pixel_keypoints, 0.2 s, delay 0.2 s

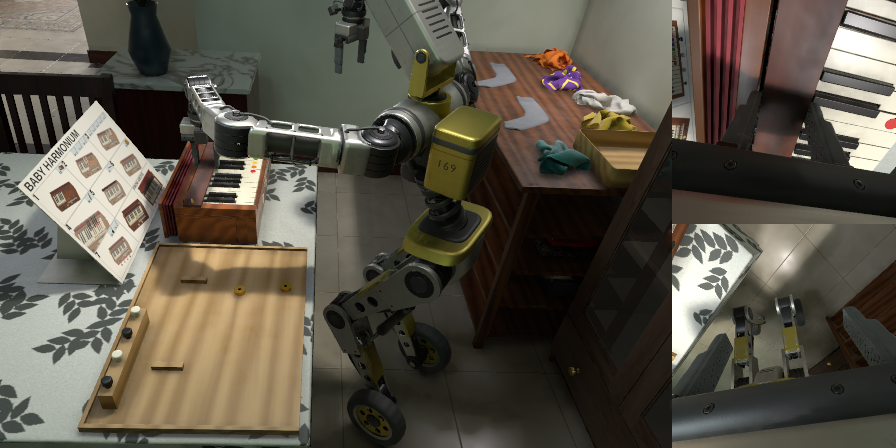R 41 -471 1438, -6 80 60, 57 -47 68, 110. L -355 -172 1351, -6 80 60, 100 4 5, 43. Base. Camera 824, 6 -80 -60

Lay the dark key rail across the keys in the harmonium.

R516196500 L367346499385407500358405499 B500500500
